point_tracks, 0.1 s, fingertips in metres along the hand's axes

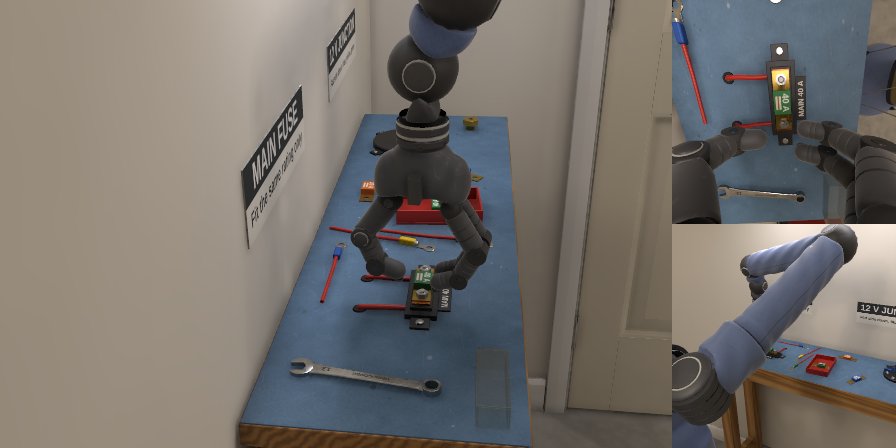R 104 68 995, 4 90 43, 96 9 -27, 33, tips 0 -31 159, 15 24 160, -15 24 160. Camera 550, -3 -90 -44
0: (421.0, 188.4, 0.943)
1: (399.2, 276.2, 1.002)
2: (441.8, 280.9, 0.988)
3 thumb: (0.000, -0.031, 0.159)
4 index: (0.015, 0.024, 0.160)
5 middle: (-0.015, 0.024, 0.160)

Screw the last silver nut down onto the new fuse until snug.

0: (420.9, 196.5, 0.947)
1: (402.9, 284.0, 1.005)
2: (437.5, 287.9, 0.993)
3 thumb: (0.000, -0.025, 0.158)
4 index: (0.015, 0.021, 0.160)
5 middle: (-0.015, 0.021, 0.160)
